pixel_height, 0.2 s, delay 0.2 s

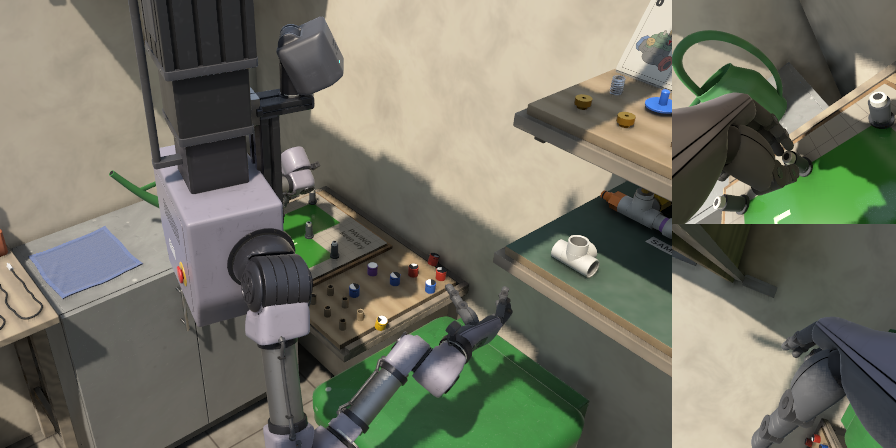R 293 1014 1226, -3 -21 98, 98 19 7, 96, tips 15 -12 123, 26 105 124, 5 106 125, -16 106 122, -40 102 103. L -168 1292 2001, 0 100 0, 62 0 -78, 19, tips 15 -31 124, 22 -64 125, 5 -66 127, -12 -42 56, -28 -40 51. Base. Camera 1385, 0 57 82, 100 0 0

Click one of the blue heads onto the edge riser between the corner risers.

R476291371 L294201114500518500521t500511500i501491500m500490498r500502509l500502508
